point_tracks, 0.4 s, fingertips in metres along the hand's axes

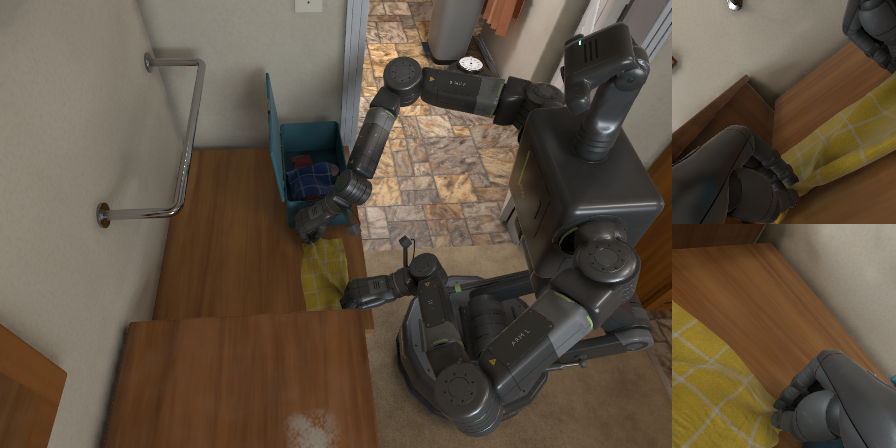R -68 44 1205, -5 53 85, -98 15 -16, 0, tips 13 39 126, 17 53 126, 2 50 127, -12 47 121, -28 49 110. L 33 198 1093, -40 59 70, 91 14 40, 0, tips 15 -37 125, 22 -51 126, 3 -49 126, -13 -47 122, -28 -49 109. Base. Camera 1021, 3 -60 -80
0: (310.4, 215.1, 1.103)
1: (313.6, 238.4, 1.206)
2: (306.4, 239.6, 1.203)
3 thumb: (0.013, 0.039, 0.126)
4 index: (0.017, 0.053, 0.126)
5 middle: (0.002, 0.050, 0.127)
6 ring: (-0.012, 0.047, 0.121)
7 little: (-0.028, 0.049, 0.110)
10: (370.3, 278.8, 1.008)
11: (351.9, 303.3, 1.097)
12: (344.6, 302.7, 1.089)
13 thumb: (0.015, -0.037, 0.125)
14 index: (0.022, -0.051, 0.126)
15 middle: (0.003, -0.049, 0.126)
16 ring: (-0.013, -0.047, 0.122)
17 little: (-0.028, -0.049, 0.109)
base: (0.000, 0.000, 0.000)

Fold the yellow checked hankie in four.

0: (313.3, 210.4, 1.080)
1: (316.8, 235.2, 1.183)
2: (309.4, 236.2, 1.180)
3 thumb: (0.018, 0.070, 0.112)
4 index: (0.019, 0.037, 0.119)
5 middle: (0.005, 0.039, 0.121)
10: (370.3, 278.8, 1.008)
11: (351.9, 303.3, 1.097)
12: (344.7, 302.7, 1.089)
13 thumb: (0.018, -0.067, 0.113)
14 index: (0.020, -0.036, 0.119)
15 middle: (0.005, -0.039, 0.121)
16 ring: (-0.013, -0.048, 0.122)
